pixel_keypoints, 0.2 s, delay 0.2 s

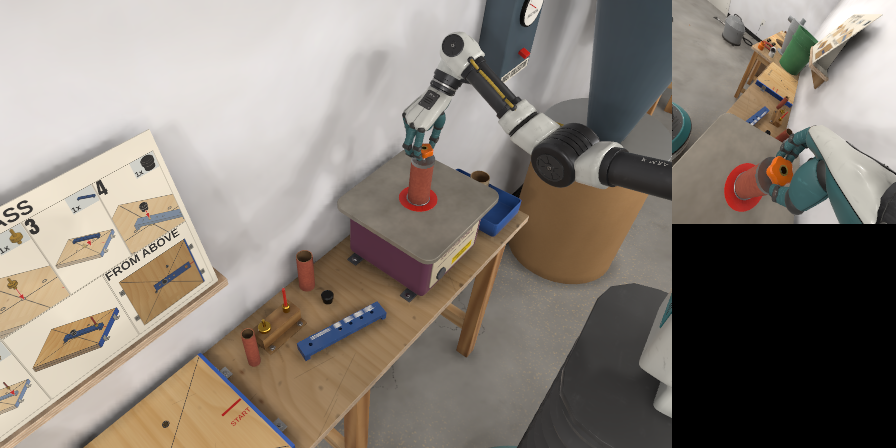R 201 -170 1218, 2 70 72, -76 47 -44, 32, tips 14 22 124, 24 70 126, 6 70 125, -10 43 56, -22 42 51. Base. Camera 1099, -2 -70 -72

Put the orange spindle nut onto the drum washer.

R592323502594387496579393508t503531490i497481494m500487495r500500500l500500500 B500500500
